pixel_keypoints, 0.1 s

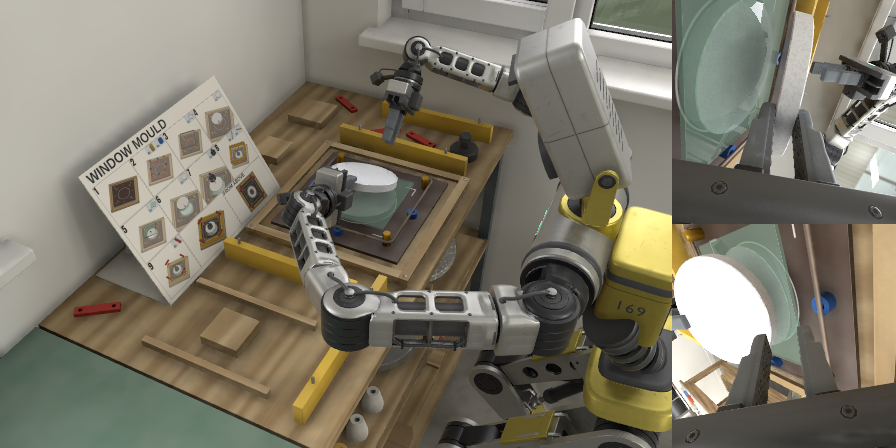R 123 -199 1610, -31 95 -1, 34 12 93, 24. L 29 -82 1469, 44 -28 85, 14 -92 -37, 16. Base. Camera 1773, -2 -77 -64

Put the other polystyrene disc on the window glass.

R568296500549367500554373500 L489462504515431505512451503 B500500500
